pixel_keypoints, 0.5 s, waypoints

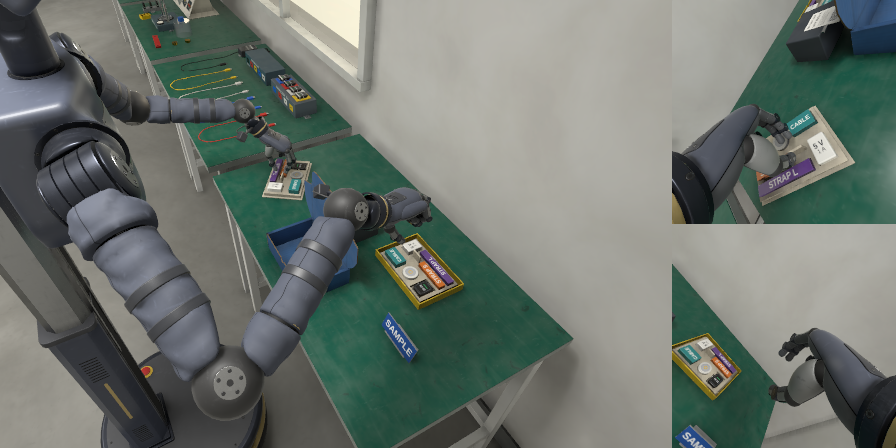R 150 6 889, 39 57 72, 64 -73 22, 48, tips 15 15 125, 23 78 125, 6 78 126, -10 40 66, -21 39 60. L -184 -187 1464, -1 72 70, -99 -8 8, 21, tips 15 -29 124, 24 -65 125, 6 -65 126, -10 -40 66, -22 -39 60. Base. Camera 1753, 1 -72 -69

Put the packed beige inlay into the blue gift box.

R555448500561523499584482501t500499499i500500500m500500500r500500500l500500500 L442381517437424517452427516t500501500i500500500m500500500r500500500l500500500 B500500500
